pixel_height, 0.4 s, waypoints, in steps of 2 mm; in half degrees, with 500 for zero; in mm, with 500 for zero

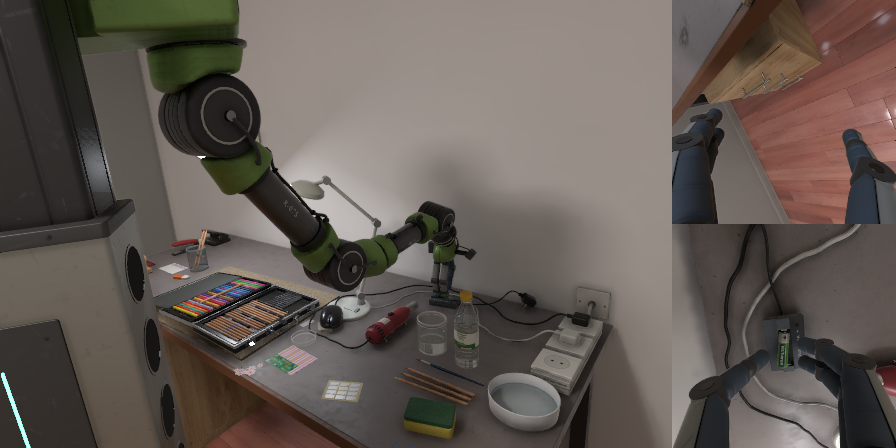R 260 529 1097, -2 100 0, -55 -1 -84, 30, tips 0 -25 146, 12 23 147, -12 23 147. L -812 561 1144, -11 88 47, 20 48 -86, 126, tips 0 75 145, 12 -74 147, -12 -74 147. Camera 1252, -3 28 96, 100 9 0

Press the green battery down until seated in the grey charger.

R445286362505506506499t500500500i500500500m500501500 L083320345500500500500
